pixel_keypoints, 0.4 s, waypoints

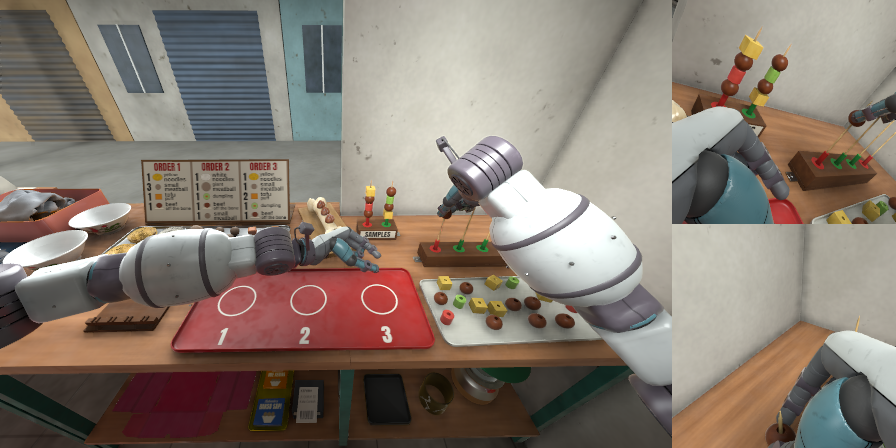R 314 -38 623, -18 44 88, 93 -20 29, 7, tips 22 40 153, 24 78 154, 9 56 79. L 96 93 580, 87 49 6, -23 52 -82, 16, tips 21 -32 153, 23 -83 155, 8 -54 92. Base. Head 10 34. Camera 507, 0 -83 -56

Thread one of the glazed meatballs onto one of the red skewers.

R638459538605495533610493529t501509498i501490497m500499500 L496518501535560495536543506t500500500i500501500m500500500 B499500500
